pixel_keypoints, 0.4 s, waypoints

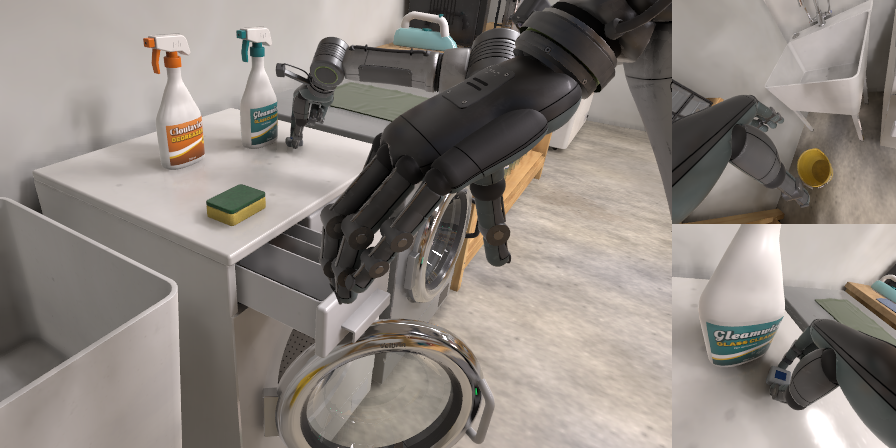R -100 -212 1227, -26 84 48, -13 -52 84, 15, tips 18 29 148, 19 71 149, 8 52 76, -12 49 68, -26 49 61. L 69 26 405, -4 87 49, 98 -7 21, 114, tips 18 13 147, 25 -124 148, 5 -124 149, -15 -125 145, -33 -123 122. Camera 1291, 4 -87 -49

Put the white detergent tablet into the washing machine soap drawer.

R466284431459364443458359433t501516497i501486496m500500499r499502498l500500500 L607327498660536498504556498
